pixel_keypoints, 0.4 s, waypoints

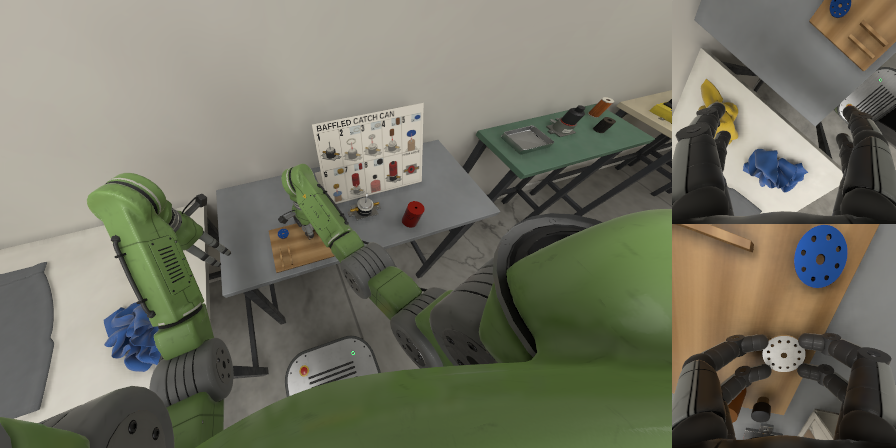R -102 15 847, 0 54 84, -59 -68 43, 29, tips 18 -23 131, 18 22 131, -18 22 131, -18 -22 131. L -360 45 610, -10 32 94, 81 57 -11, 126, tips 18 74 147, 18 -74 147, -18 -74 147, -18 74 147. Base. Head -17 57. Camera 736, 0 -54 -84

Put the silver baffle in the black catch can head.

R468476500474510504469500496t500502498i500493497m500494497r500506497 L339504500 B500500500
